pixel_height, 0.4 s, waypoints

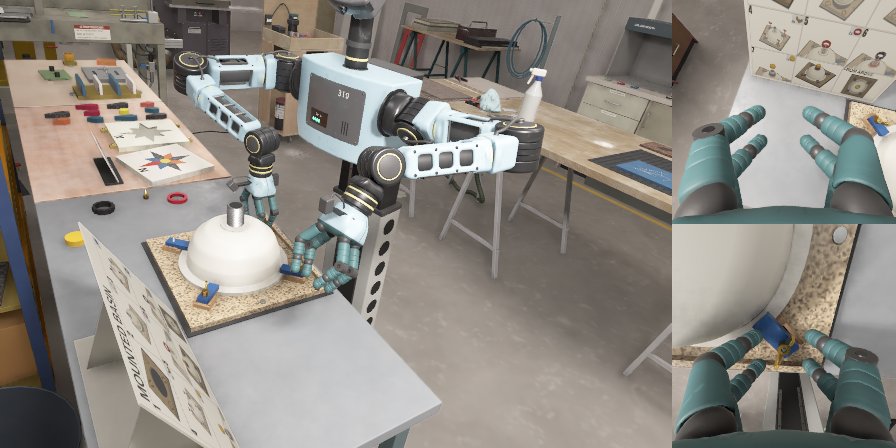R -126 653 1116, 1 100 0, -60 0 80, 43, tips 19 -30 131, 19 30 131, -19 29 131, -19 -29 131. L 25 481 649, -42 79 -45, -73 0 69, 38, tips 18 27 131, 19 -27 131, -19 -27 131, -19 27 130. Base. Camera 712, 7 50 86, 99 -13 0

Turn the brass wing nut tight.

R257217058500388500501t500499500i500500500m500501500 L312275231500500501499t501500500i500499500m500500500r500501500 B500500500
